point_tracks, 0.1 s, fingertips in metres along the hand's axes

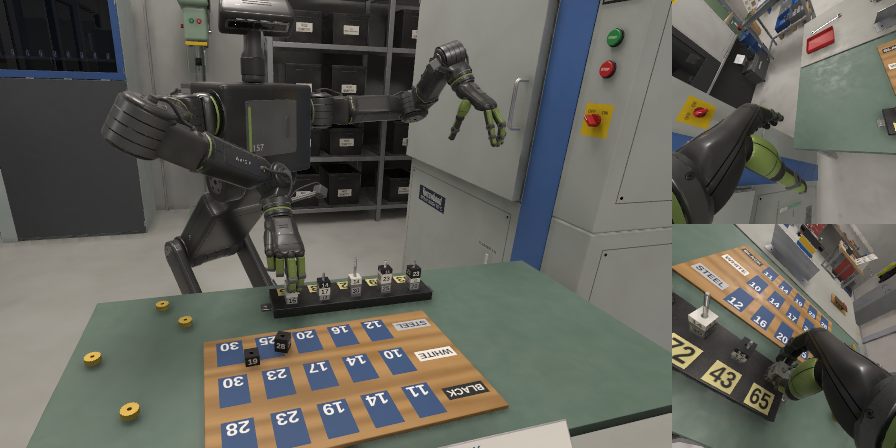R -91 123 863, -2 94 33, 32 32 -89, 19, tips 15 30 124, 23 64 125, 6 63 125, -10 43 56, -22 41 51. L 349 -217 1050, -4 94 34, -71 -26 65, 96, tips 15 12 123, 21 -106 124, 4 -106 125, -13 -107 122, -28 -104 102. Base. Camera 480, 3 -94 -34
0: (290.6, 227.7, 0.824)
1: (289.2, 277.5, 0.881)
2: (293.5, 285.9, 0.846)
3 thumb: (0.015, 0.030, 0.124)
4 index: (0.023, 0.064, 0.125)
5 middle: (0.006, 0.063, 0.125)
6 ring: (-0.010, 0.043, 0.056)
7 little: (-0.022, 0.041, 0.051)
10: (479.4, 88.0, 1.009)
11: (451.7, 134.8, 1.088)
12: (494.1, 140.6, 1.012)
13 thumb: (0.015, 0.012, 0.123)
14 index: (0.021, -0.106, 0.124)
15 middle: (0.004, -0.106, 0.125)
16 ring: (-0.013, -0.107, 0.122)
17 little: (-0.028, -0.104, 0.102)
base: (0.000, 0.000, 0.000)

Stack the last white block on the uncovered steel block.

0: (290.5, 227.6, 0.824)
1: (289.0, 277.2, 0.882)
2: (293.5, 286.0, 0.845)
3 thumb: (0.015, 0.028, 0.124)
4 index: (0.023, 0.067, 0.125)
5 middle: (0.006, 0.065, 0.125)
10: (479.5, 87.8, 1.009)
11: (451.8, 134.7, 1.087)
12: (494.1, 140.5, 1.011)
